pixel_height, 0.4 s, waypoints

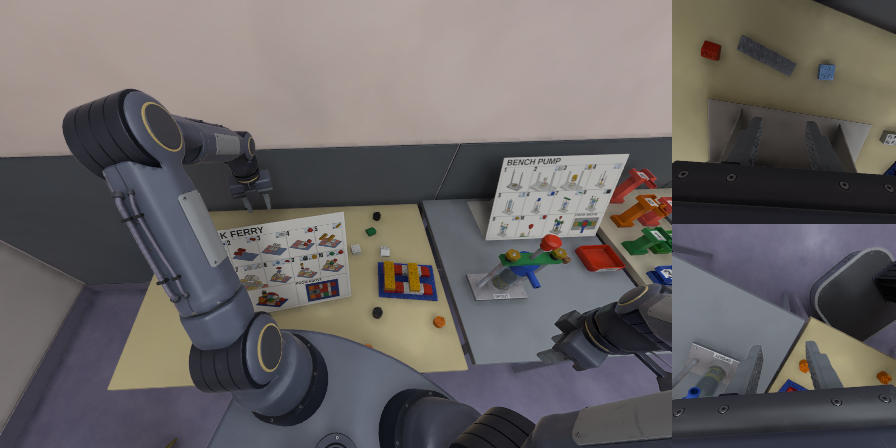R 451 584 108, 0 100 0, -83 0 -56, 46. L -239 608 515, 0 100 -1, 96 0 27, 46. Base. Camera 827, 0 80 59, 100 0 0

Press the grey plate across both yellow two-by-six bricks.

R552348243 L256216142501445501500 B500500500
